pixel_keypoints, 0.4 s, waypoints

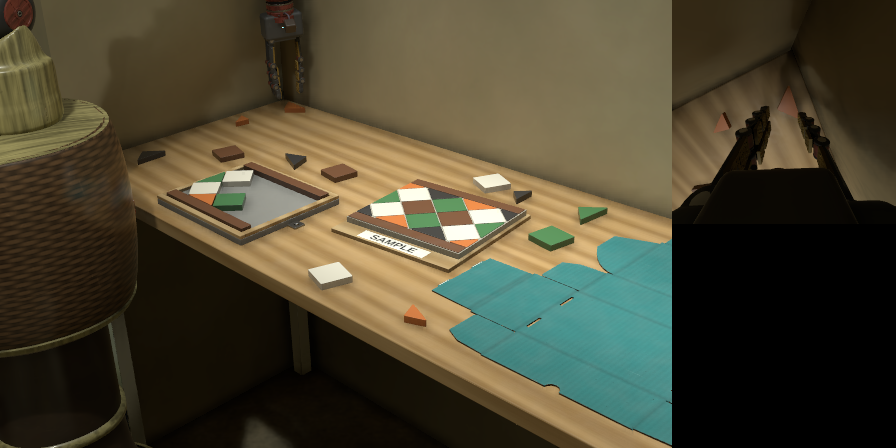R -116 -332 2185, 7 89 45, 93 -22 28, 45. Base. Camera 709, -5 -90 -43

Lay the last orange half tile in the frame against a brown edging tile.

R448234509442311506464300513 B500500500
